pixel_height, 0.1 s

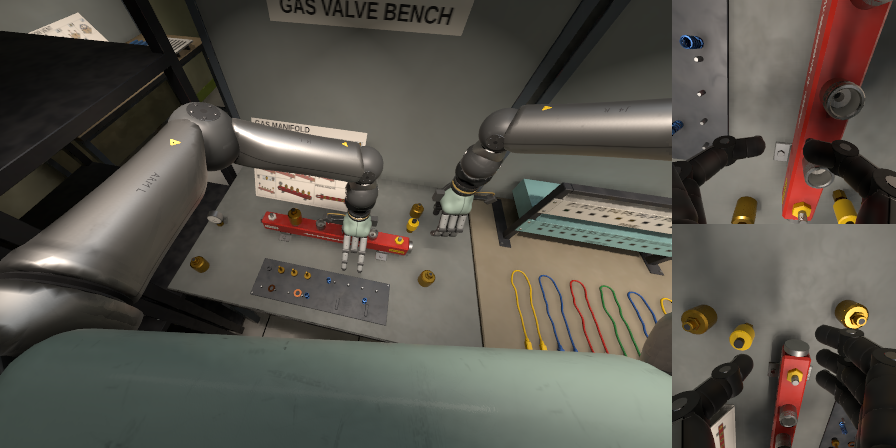R 308 573 378, -1 100 -1, -3 -1 -100, 55, tips 0 -37 144, 23 35 146, 0 36 147, -23 36 147. L 60 639 352, 1 100 1, 15 -1 99, 29, tips 0 24 129, 23 -102 130, 0 -22 131, -23 -102 129. Base. Head 2 57. Camera 751, 0 84 54, 100 0 0

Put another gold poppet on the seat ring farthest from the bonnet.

R438220178500500500501t500499500i500500500m500500500r500500500 L338248104499493500501t500500500i500500500m500501500r500500500 B500500500
